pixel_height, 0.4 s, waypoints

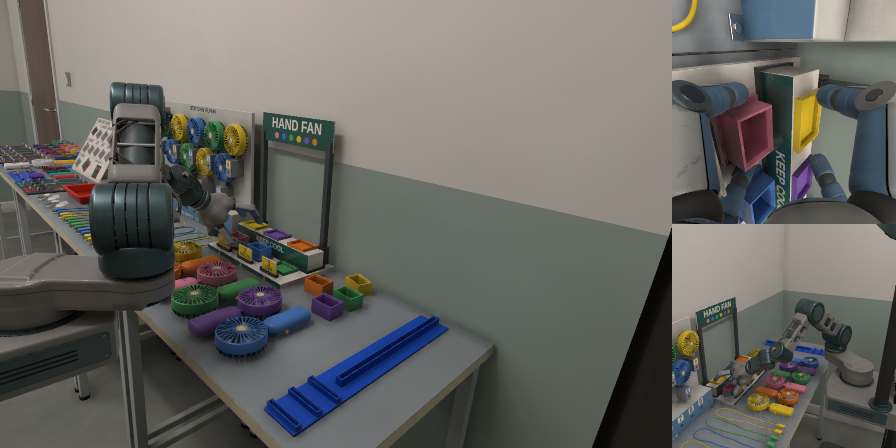R -250 396 1166, 55 61 57, 81 -56 -18, 98, tips 0 -60 157, 57 0 157, 0 57 157, -60 0 157. Base. Camera 464, 2 30 95, 100 -7 0

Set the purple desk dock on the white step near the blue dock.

R243218098500500500499t500502500i501500500m500502500r501500500 B500500500
